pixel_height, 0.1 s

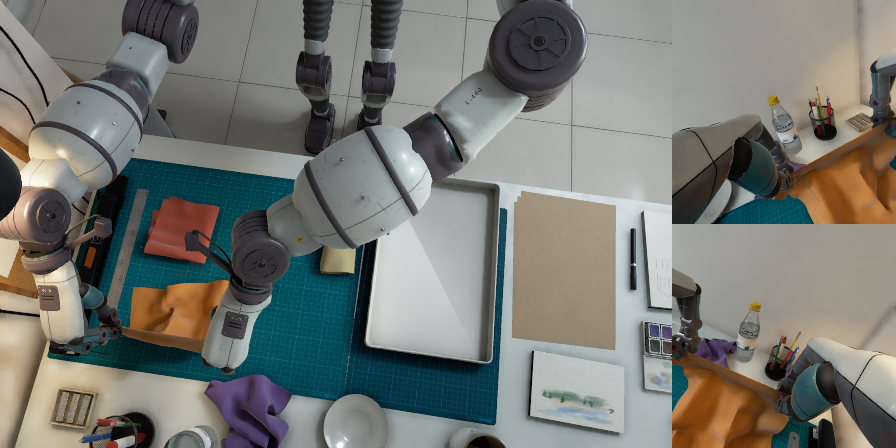R -390 890 78, 19 97 -13, -11 -11 -99, 0, tips 21 48 154, 31 63 155, 6 60 154. L -188 888 49, -22 97 -7, 15 11 98, 0, tips 24 -47 154, 30 -64 155, 6 -59 154. Base. Camera 1038, 1 96 29, 100 -1 0

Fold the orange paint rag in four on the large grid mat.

R107334141500500500500t501518494i499487495m500496498 L223352141501500500501t499484494i499512496m500502499 B500500500
